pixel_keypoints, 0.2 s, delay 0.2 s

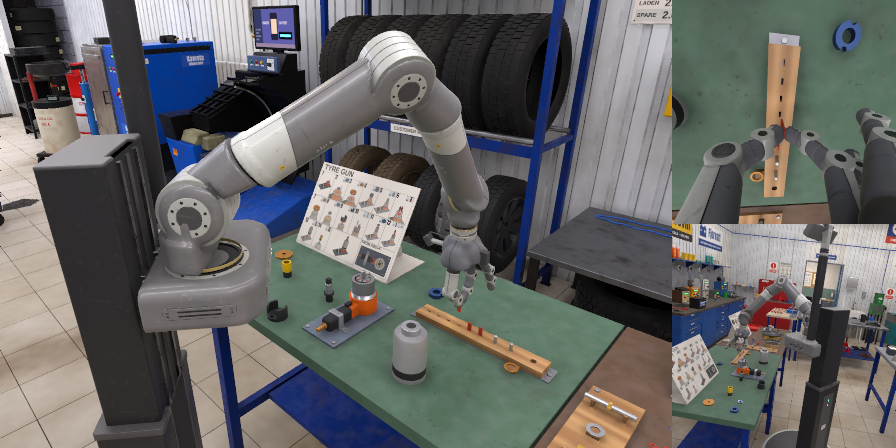R 307 180 1182, 9 88 47, 69 -39 61, 0, tips 0 -11 176, 30 98 176, 0 9 178, -30 95 176. Base. Camera 752, -2 -91 -40

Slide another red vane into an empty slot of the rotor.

R602519506598585504601577511t500510496i500500500m500484493r500500500 B500500500
